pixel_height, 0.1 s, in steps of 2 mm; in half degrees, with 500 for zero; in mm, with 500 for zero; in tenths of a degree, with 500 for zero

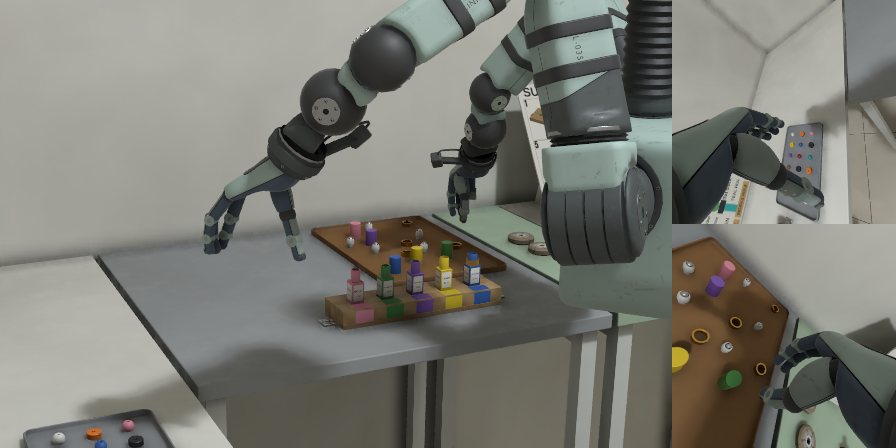R 227 562 1946, 0 100 0, -15 0 99, 30, tips 13 18 104, 20 60 105, 5 61 105, -8 34 55. L -86 391 1210, 0 100 0, 92 0 -38, 81, tips 13 10 103, 18 -89 104, 3 -89 105, -11 -90 102. Base. Camera 1444, 0 29 96, 100 0 0

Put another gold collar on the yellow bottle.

R457218431500489500501t500500500i500500500m500500500r500500500 L258246527500500500500 B500500500
